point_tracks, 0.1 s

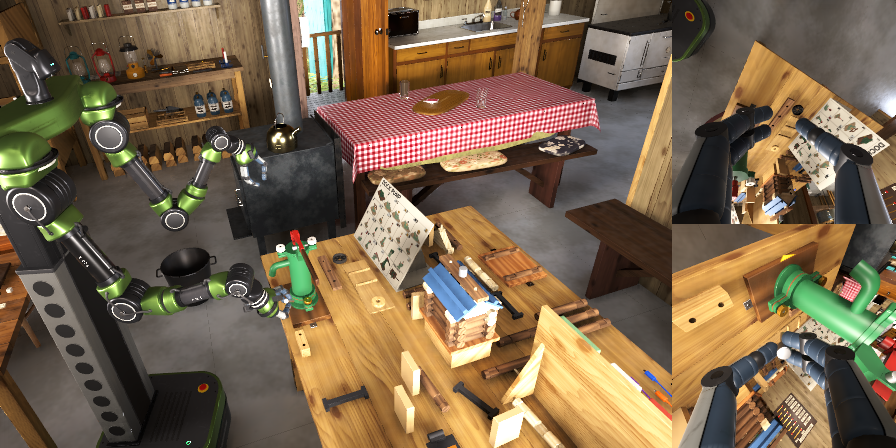R -159 247 1503, 39 11 91, -33 -91 25, 5, tips 0 -14 144, 12 6 146, -12 8 146. L -300 -173 1837, 35 79 50, 66 -59 46, 26, tips 0 22 145, 12 -21 146, -12 -21 146. Base. Camera 1190, -7 -84 -54
0: (265.7, 301.8, 1.393)
1: (286.5, 303.8, 1.500)
2: (284.2, 296.5, 1.506)
3: (0.000, -0.014, 0.144)
4: (0.012, 0.006, 0.146)
5: (-0.012, 0.008, 0.146)
10: (244.6, 152.2, 1.776)
11: (262.6, 175.6, 1.847)
12: (254.0, 182.0, 1.826)
13: (0.000, 0.022, 0.145)
14: (0.012, -0.021, 0.146)
15: (-0.012, -0.021, 0.146)
base: (0.000, 0.000, 0.000)

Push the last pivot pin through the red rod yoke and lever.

0: (252.1, 300.7, 1.416)
1: (279.8, 291.7, 1.511)
2: (279.1, 285.8, 1.508)
3: (0.000, -0.006, 0.141)
4: (0.012, 0.000, 0.143)
5: (-0.012, -0.001, 0.142)
13: (0.000, 0.021, 0.145)
14: (0.012, -0.021, 0.147)
